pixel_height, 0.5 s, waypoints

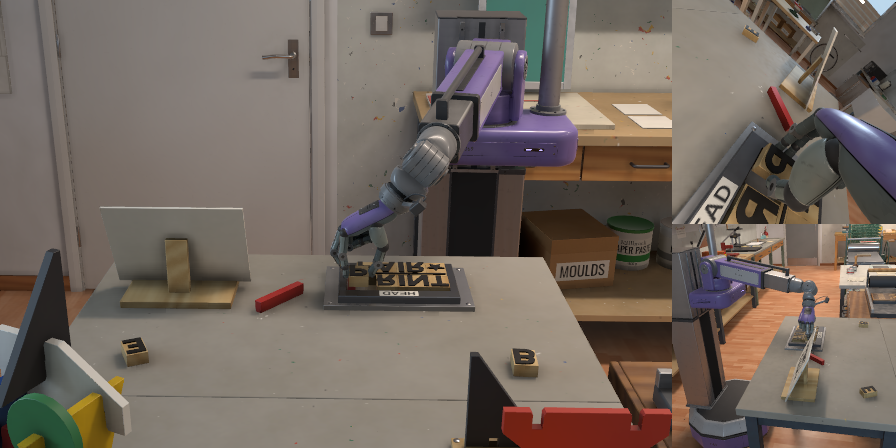R 42 619 1456, -3 100 -1, -100 -3 3, 30, tips 15 25 122, 24 70 123, 7 70 123, -8 29 64, -17 31 57. Base. Camera 673, 0 34 94, 100 0 0

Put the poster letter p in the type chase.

R357272045501499499485t502521493i499489498m499489496r500500499l500500501 B499500500
